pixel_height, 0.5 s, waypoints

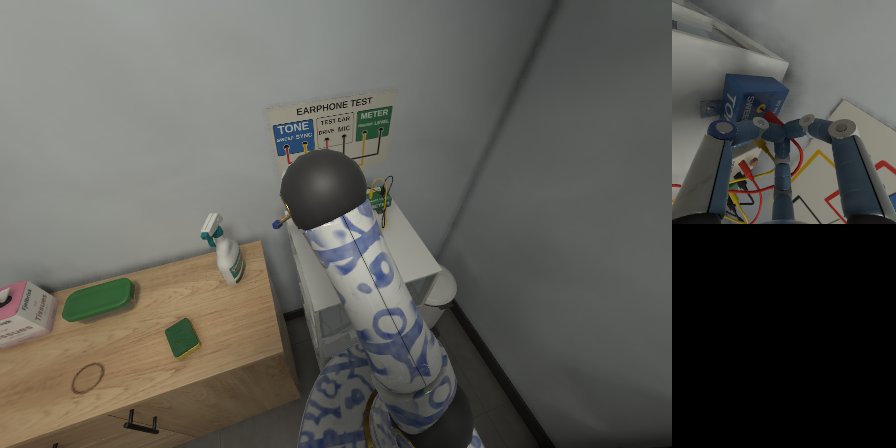R -109 613 636, -16 65 74, -9 -76 65, 1, tips 0 -7 130, 8 3 134, -9 3 134. Base. Head -9 48. Camera 693, 0 74 67, 100 0 0

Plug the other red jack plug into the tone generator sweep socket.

R300204077500500500499t500504498i486494490m514495489 B500500500 E499500
